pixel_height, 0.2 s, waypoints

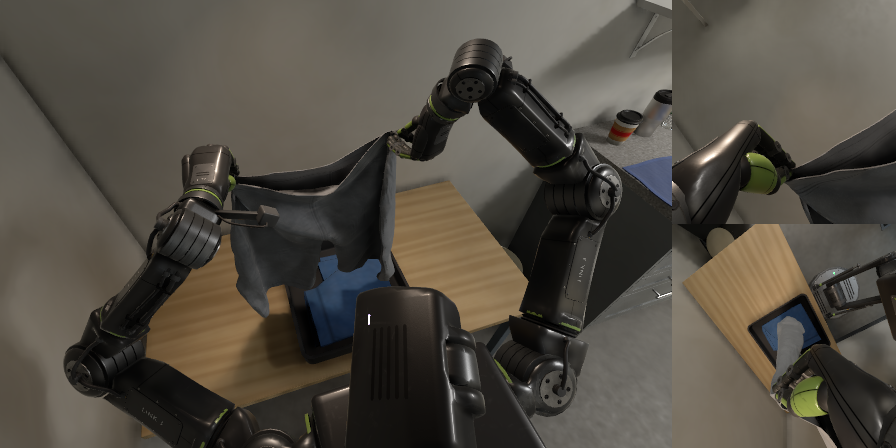R 115 417 602, -55 43 72, 25 90 -35, 0, tips 14 45 123, 22 50 126, 4 50 126, -12 47 122, -27 48 109. L -210 422 507, -6 72 70, 7 70 -71, 0, tips 12 -43 123, 21 -48 125, 4 -51 127, -12 -47 122, -27 -49 109. Base. Camera 1029, -3 75 66, 100 4 0

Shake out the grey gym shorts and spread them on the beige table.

R401133612502501499500t507539473i496474485m501486492r500501500l500500500 L231171608500500500500t510459473i496524485m501517490r500499500l500500500 B500499500
